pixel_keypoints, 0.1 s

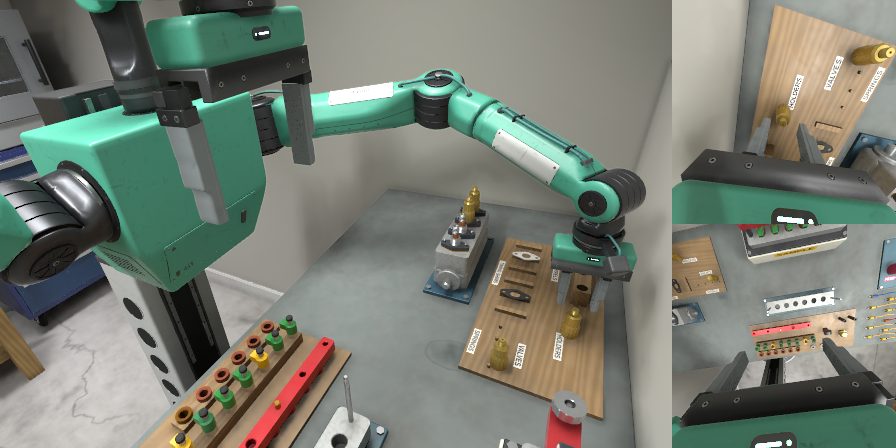R -61 -41 320, 9 86 50, -49 48 -73, 110. L 435 136 678, 10 86 50, -89 -15 43, 40. Base. Camera 592, -9 -86 -50

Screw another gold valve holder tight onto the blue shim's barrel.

R395185500469388500371477500 L755531503720608503759619503 B500500500
